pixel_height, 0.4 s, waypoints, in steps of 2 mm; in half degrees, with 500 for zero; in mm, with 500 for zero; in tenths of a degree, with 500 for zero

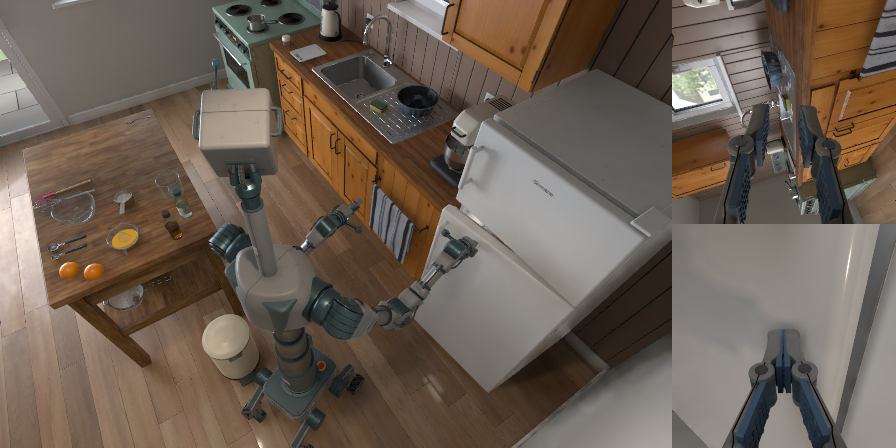R 555 1318 944, 59 59 56, 43 -81 41, 0. L 81 1255 1107, 59 26 76, -31 95 -9, 24. Base. Camera 2358, -1 78 62, 100 1 0

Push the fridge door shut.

R479238520502500499501 L357204552500500500500 B500500500
